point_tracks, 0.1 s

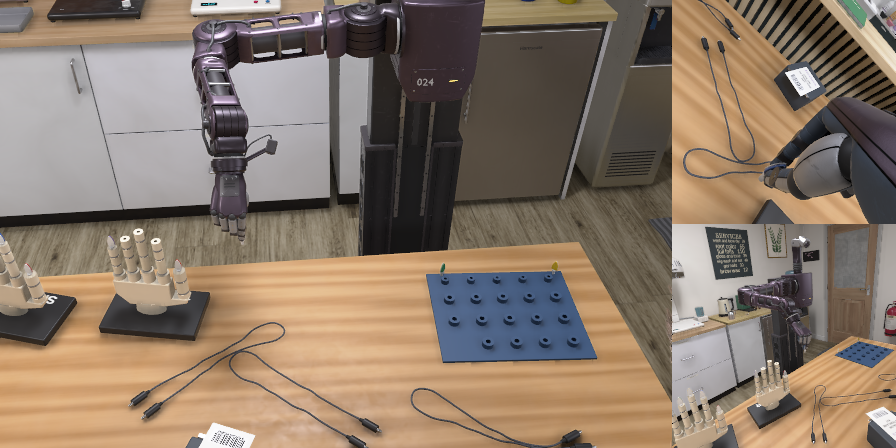R -176 17 1230, 0 75 66, 6 66 -75, 0, tips 13 33 105, 14 45 106, 6 37 56, -9 35 50, -18 34 45. Base. Camera 1877, 0 -77 -63
0: (233.6, 181.1, 1.151)
1: (240.3, 228.6, 1.238)
2: (239.8, 235.9, 1.223)
3: (0.013, 0.033, 0.105)
4: (0.014, 0.045, 0.106)
5: (0.006, 0.037, 0.056)
6: (-0.009, 0.035, 0.050)
7: (-0.018, 0.034, 0.045)
base: (0.000, 0.000, 0.000)

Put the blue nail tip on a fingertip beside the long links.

0: (198.0, 173.4, 1.141)
1: (207.4, 222.8, 1.226)
2: (205.3, 229.9, 1.211)
3: (0.014, 0.041, 0.103)
4: (0.015, 0.038, 0.104)
5: (0.006, 0.037, 0.057)
7: (-0.017, 0.034, 0.044)
